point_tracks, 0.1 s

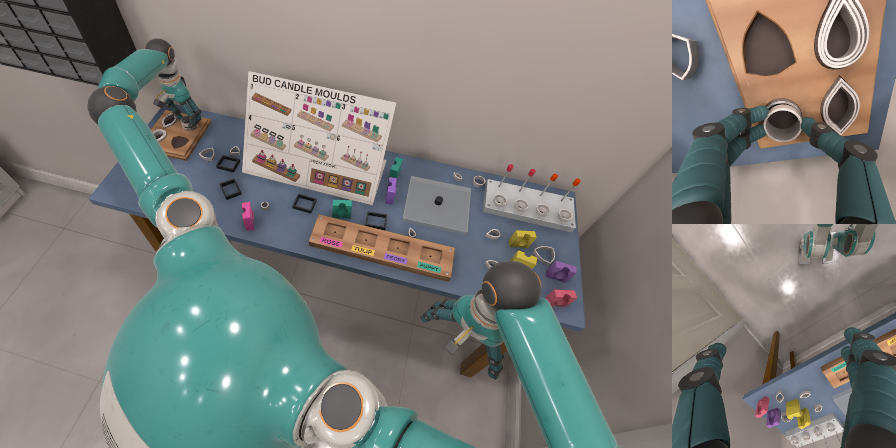R 229 215 728, -3 55 83, -68 -62 39, 126, tips 0 -75 146, 12 74 147, -12 74 147. L -480 -337 1269, -1 54 84, -88 -40 25, 35, tips 0 27 145, 12 -24 146, -12 -26 146. Base. Camera 929, 3 -56 -83
0: (481.6, 316.7, 0.628)
1: (492.9, 370.6, 0.699)
2: (429.1, 311.9, 0.756)
3: (0.000, -0.075, 0.146)
4: (0.012, 0.074, 0.147)
5: (-0.012, 0.074, 0.147)
10: (172.8, 86.9, 1.169)
11: (178.6, 115.2, 1.276)
12: (192.0, 121.0, 1.263)
13: (0.000, 0.027, 0.145)
14: (0.012, -0.024, 0.146)
15: (-0.012, -0.026, 0.146)
base: (0.000, 0.000, 0.000)

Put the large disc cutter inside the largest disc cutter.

0: (481.4, 316.8, 0.628)
1: (492.7, 370.6, 0.699)
2: (429.0, 311.9, 0.757)
10: (173.3, 87.3, 1.172)
11: (180.9, 116.3, 1.278)
12: (190.6, 120.5, 1.268)
13: (0.000, 0.018, 0.143)
14: (0.012, -0.019, 0.145)
15: (-0.012, -0.019, 0.144)
